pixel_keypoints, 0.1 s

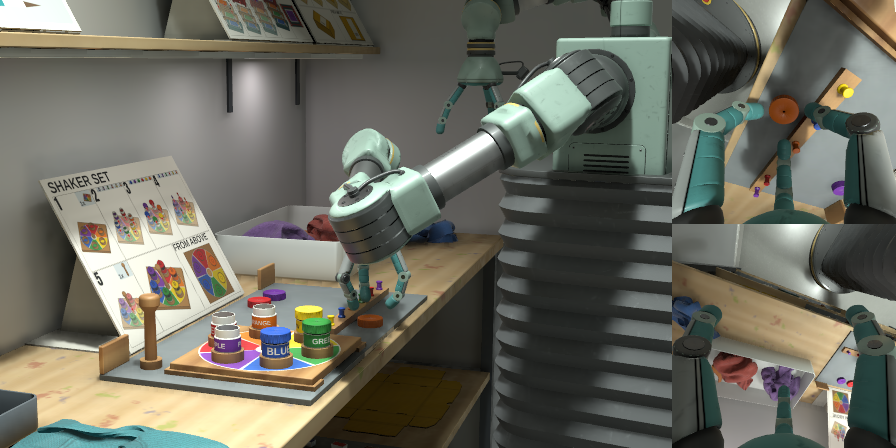R 303 -203 2088, 0 99 16, -50 14 -86, 142, tips 0 -82 147, 71 41 147, -71 41 147. L 57 125 1649, 0 99 17, -76 11 -64, 53, tips 0 35 146, 30 -17 146, -30 -17 146. Base. Camera 447, 0 -99 -16

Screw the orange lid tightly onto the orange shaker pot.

R642270500655352500626359500 L534524502516635501550624503t500500500i500499500m500500500 B500500500
